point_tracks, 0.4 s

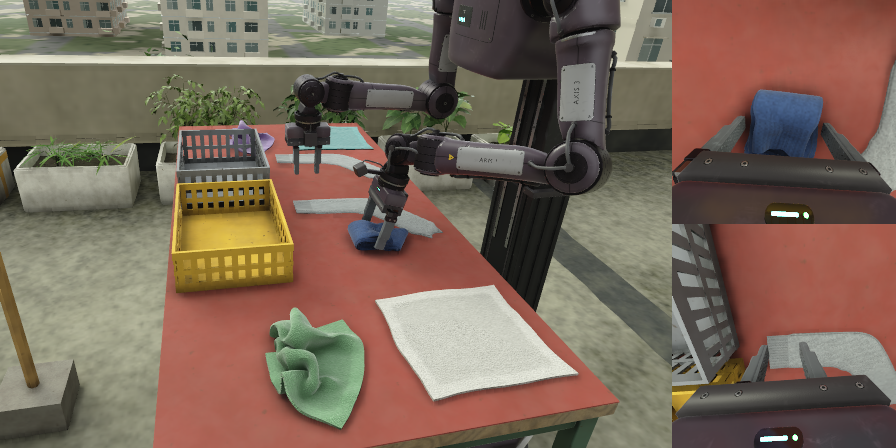R -78 -147 1345, -5 88 47, 97 -7 24, 43. L 87 18 1186, -30 87 39, -22 -46 86, 110. Base. Camera 1391, 5 -88 -47
0: (306.9, 124.1, 1.288)
1: (293.9, 168.3, 1.337)
2: (317.2, 167.3, 1.352)
10: (389.5, 184.7, 1.139)
11: (364.6, 218.0, 1.241)
12: (380.1, 244.3, 1.130)
base: (0.000, 0.000, 0.000)

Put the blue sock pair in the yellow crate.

0: (306.9, 124.1, 1.288)
1: (294.0, 168.3, 1.337)
2: (317.3, 167.3, 1.352)
10: (388.8, 188.2, 1.142)
11: (364.0, 221.1, 1.245)
12: (379.3, 247.6, 1.134)
